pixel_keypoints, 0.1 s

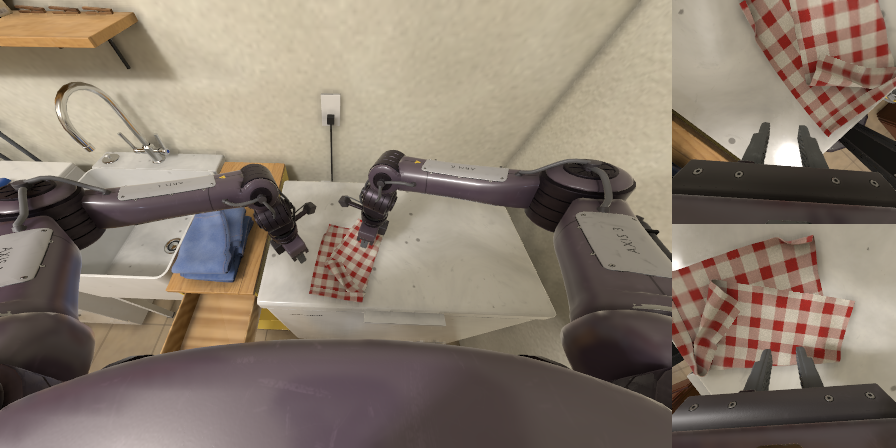R 94 48 707, -4 53 85, 36 -78 51, 30. L -112 89 667, 12 53 84, 60 63 -49, 35. Base. Head 0 56. Camera 1543, 0 -56 -83

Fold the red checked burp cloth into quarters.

R533478535524519531530501529 L446503517465542517454525513 B500500500
